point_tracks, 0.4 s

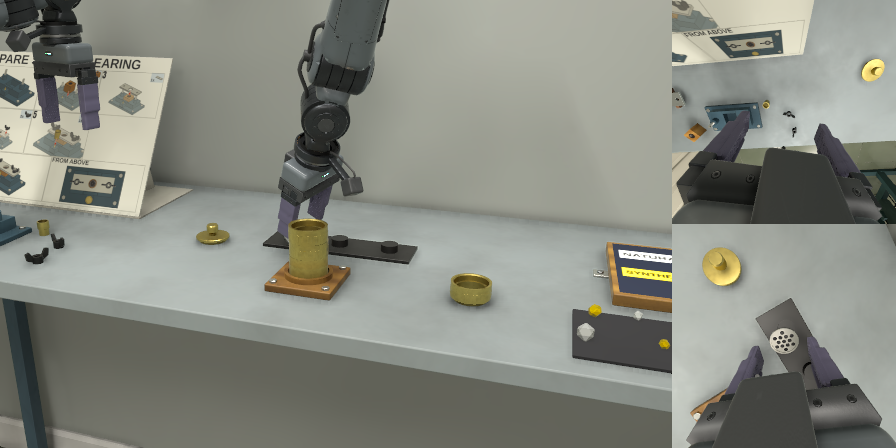R -57 -7 1126, -19 75 63, 62 -41 67, 64. L -445 -177 1149, -1 94 33, 84 19 -52, 94. Base. Camera 415, 1 -94 -33
0: (313.3, 159.5, 1.050)
1: (283.3, 229.1, 1.098)
2: (316.9, 208.5, 1.155)
10: (60.4, 43.5, 1.110)
11: (91.6, 121.1, 1.120)
12: (48.3, 113.9, 1.179)
base: (0.000, 0.000, 0.000)

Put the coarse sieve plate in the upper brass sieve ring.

0: (313.1, 162.0, 1.052)
1: (283.1, 231.3, 1.100)
2: (316.5, 210.4, 1.157)
10: (60.5, 43.5, 1.110)
11: (91.7, 121.0, 1.120)
12: (48.5, 113.9, 1.179)
